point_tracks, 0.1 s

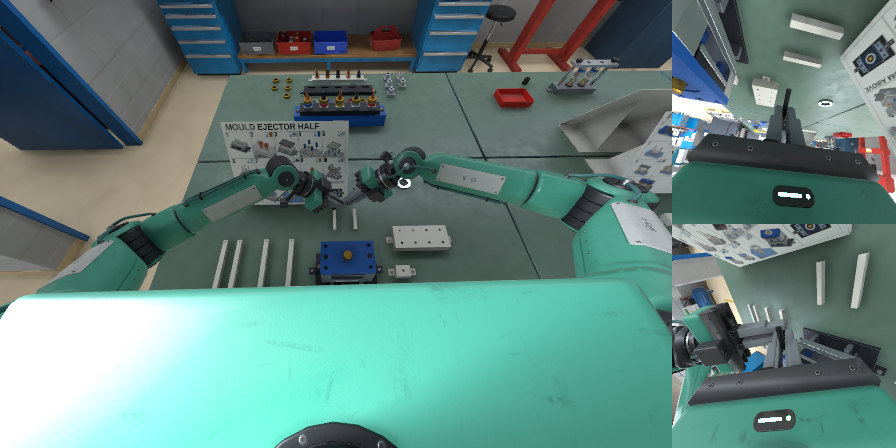R 38 -71 683, -71 40 58, 70 33 63, 5. L 11 -62 697, 70 32 64, -5 -87 49, 6. Base. Head -2 61. Camera 745, 0 -48 -88
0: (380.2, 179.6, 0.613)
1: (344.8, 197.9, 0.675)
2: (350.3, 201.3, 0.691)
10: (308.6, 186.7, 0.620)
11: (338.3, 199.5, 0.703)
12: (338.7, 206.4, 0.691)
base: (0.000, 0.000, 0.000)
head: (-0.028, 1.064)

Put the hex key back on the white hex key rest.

0: (380.3, 179.5, 0.613)
1: (342.7, 196.7, 0.669)
2: (352.4, 202.5, 0.697)
10: (308.5, 186.6, 0.620)
11: (338.2, 200.2, 0.702)
12: (338.6, 205.5, 0.692)
